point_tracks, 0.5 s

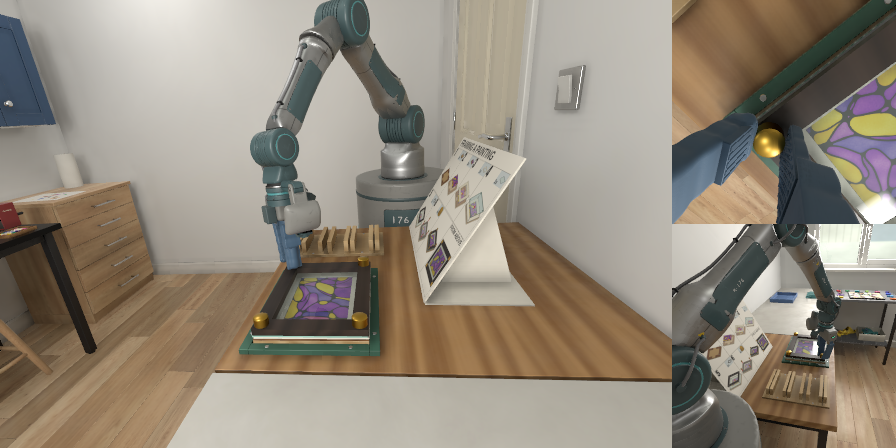R -95 85 713, 12 96 25, 48 16 -86, 23. Base. Camera 352, -8 -94 -32
0: (283.6, 208.6, 0.683)
1: (288.7, 258.5, 0.732)
2: (295.9, 263.6, 0.694)
base: (0.000, 0.000, 0.000)

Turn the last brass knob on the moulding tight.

0: (283.3, 208.8, 0.684)
1: (290.1, 260.1, 0.722)
2: (283.5, 262.8, 0.706)
